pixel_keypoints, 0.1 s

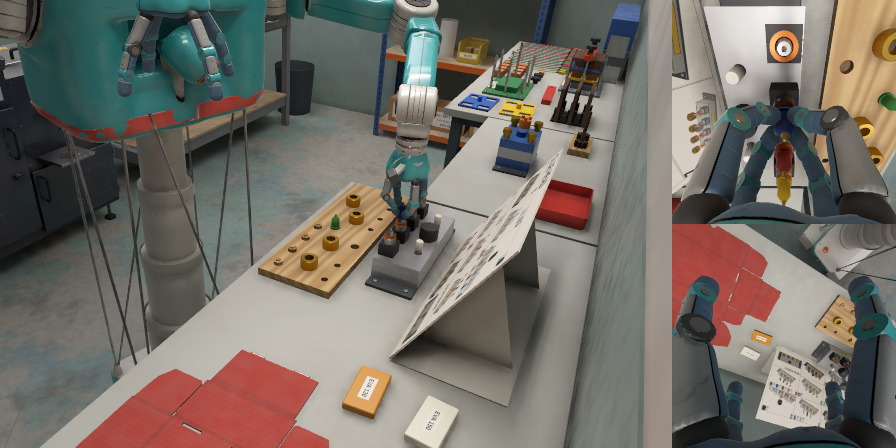R -192 -181 676, -6 86 50, 68 -33 65, 126, tips 0 -73 123, 72 0 123, 0 72 123, -72 0 123. L 133 -30 1093, -5 87 50, -95 11 -30, 13, tips 0 13 123, 13 0 123, 0 -13 123, -13 0 122. Base. Camera 1434, 6 -86 -50

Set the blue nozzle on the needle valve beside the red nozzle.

R335131500 L573399504561482506570481502t500491495i487500493m501513494r511500494 B500500500
